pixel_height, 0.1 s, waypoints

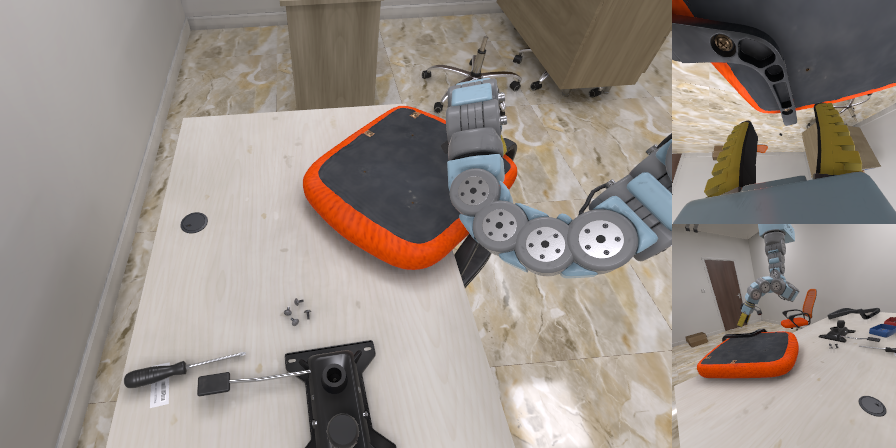R 351 685 792, 37 85 38, -71 0 71, 70. Base. Camera 854, -1 78 63, 100 2 0

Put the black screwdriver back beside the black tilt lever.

R482151146500500500500 B500500500
